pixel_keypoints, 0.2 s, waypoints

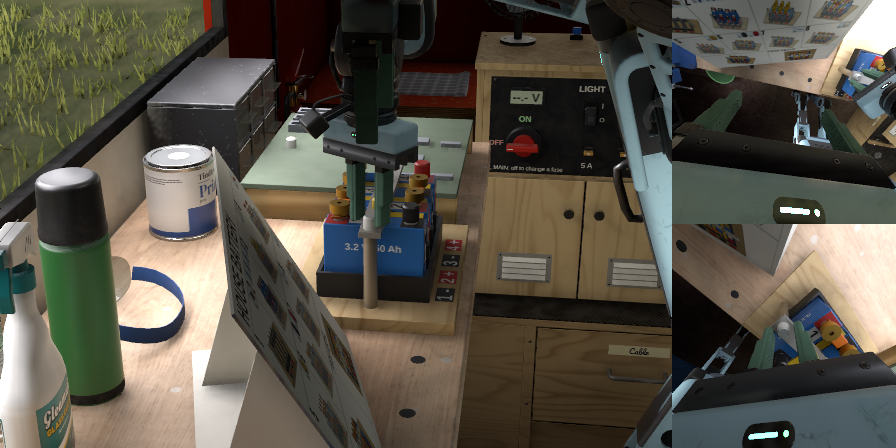R 42 -14 1374, 1 92 38, -77 -23 59, 28. L 39 -111 1102, 2 92 39, 17 -38 91, 110. Base. Camera 669, -2 -92 -39

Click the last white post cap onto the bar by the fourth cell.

R532337498548481498518469498 L538154500547306500529363500 B500500500
